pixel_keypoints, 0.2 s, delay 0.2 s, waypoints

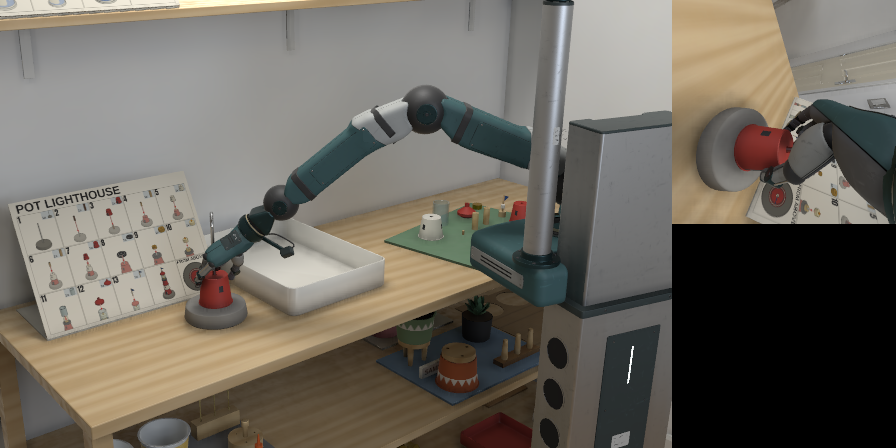R -265 120 1872, -30 65 70, -84 17 -52, 43, tips 15 8 125, 15 87 126, 6 44 69. Base. Camera 833, 0 -94 -33

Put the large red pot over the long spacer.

R391529500393576501365586499t500497500i500503500m500500504 B500500500
